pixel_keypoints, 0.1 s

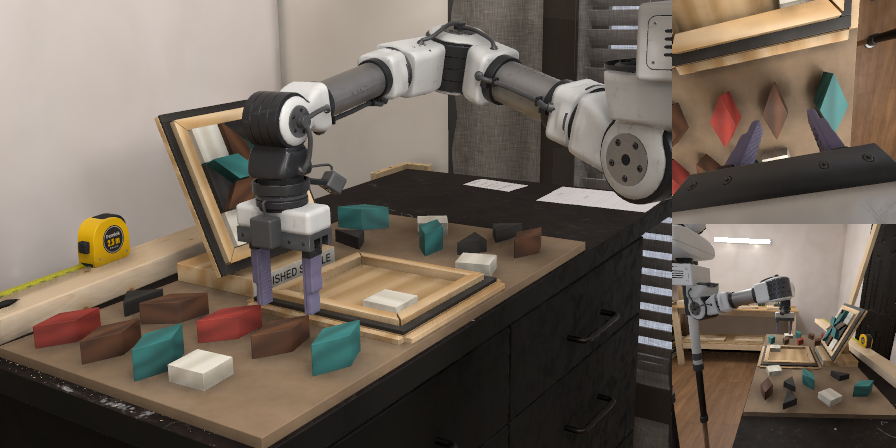R -59 93 1145, 5 96 26, 82 11 -55, 63. Base. Camera 460, -4 -97 -25

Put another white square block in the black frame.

R412480475392615475446632475
